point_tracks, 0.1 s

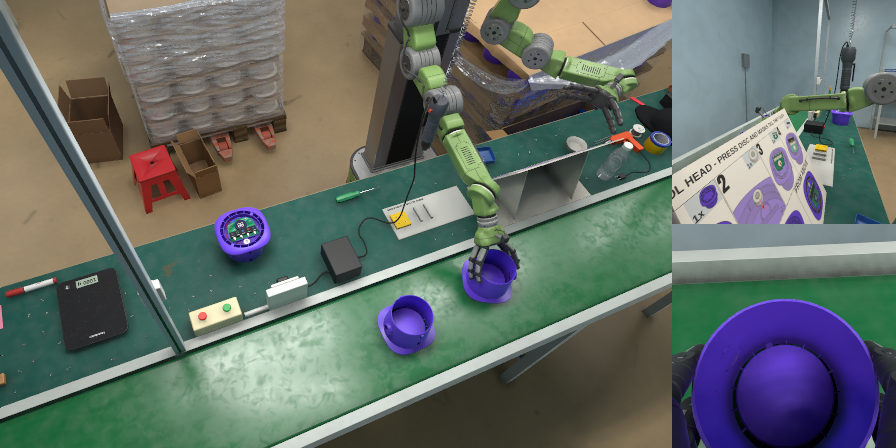R 488 142 1532, 21 94 26, -92 28 -26, 119, tips 19 -67 147, 18 68 147, -18 70 147, -18 -68 148. L 812 -366 1609, -73 50 -47, -67 -65 35, 126, tips 18 100 127, 18 -103 129, -18 -103 129, -18 102 129. Base. Camera 1400, 8 -54 -84
0: (488.4, 232.7, 1.501)
1: (512.4, 262.4, 1.550)
2: (474.2, 276.1, 1.514)
3: (0.019, -0.067, 0.147)
4: (0.018, 0.068, 0.147)
5: (-0.018, 0.070, 0.147)
6: (-0.018, -0.068, 0.148)
10: (603.8, 95.7, 1.665)
11: (567.2, 97.3, 1.635)
12: (605.7, 123.0, 1.583)
13: (0.018, 0.100, 0.127)
14: (0.018, -0.103, 0.129)
15: (-0.018, -0.103, 0.129)
16: (-0.018, 0.102, 0.129)
base: (0.000, 0.000, 0.000)

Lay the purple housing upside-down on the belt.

0: (488.3, 232.7, 1.501)
1: (512.4, 262.3, 1.550)
2: (474.1, 276.2, 1.515)
3: (0.019, -0.068, 0.148)
4: (0.018, 0.069, 0.148)
5: (-0.018, 0.072, 0.147)
6: (-0.018, -0.070, 0.148)
10: (603.8, 95.7, 1.665)
11: (567.1, 97.3, 1.635)
12: (605.7, 122.9, 1.583)
13: (0.018, 0.101, 0.127)
16: (-0.018, 0.103, 0.128)
